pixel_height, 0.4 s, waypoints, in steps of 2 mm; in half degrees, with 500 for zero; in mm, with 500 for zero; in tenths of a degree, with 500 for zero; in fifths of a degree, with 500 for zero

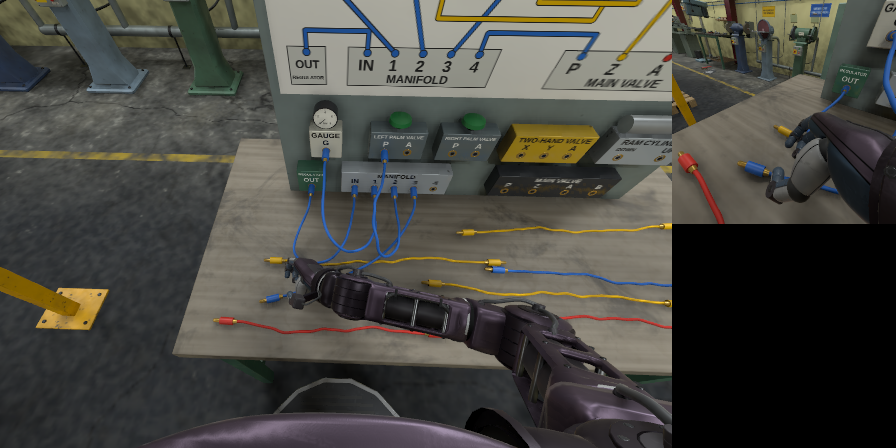R -105 598 242, -58 81 -12, -21 0 98, 18, tips 14 18 91, 14 61 91, 5 37 62, -8 34 56, -18 33 50. Base. Head 2 56. Camera 1447, 0 83 56, 100 0 0

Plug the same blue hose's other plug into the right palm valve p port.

R274298400503504498501t500499500i500500500m500501500r500500500l500500500 B500500500
